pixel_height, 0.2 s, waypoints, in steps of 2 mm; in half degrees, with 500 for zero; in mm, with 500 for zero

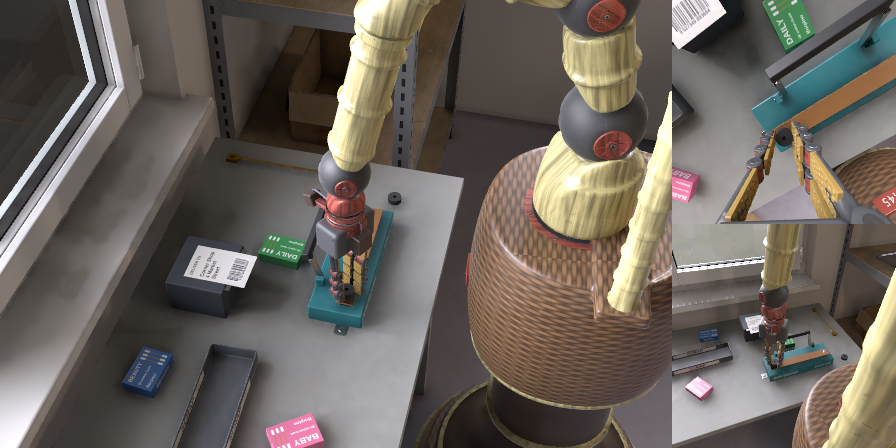R 1 1272 1060, 0 100 0, 70 0 71, 25. Camera 2098, -1 72 69, 100 1 0

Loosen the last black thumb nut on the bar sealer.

R345286413500449500495
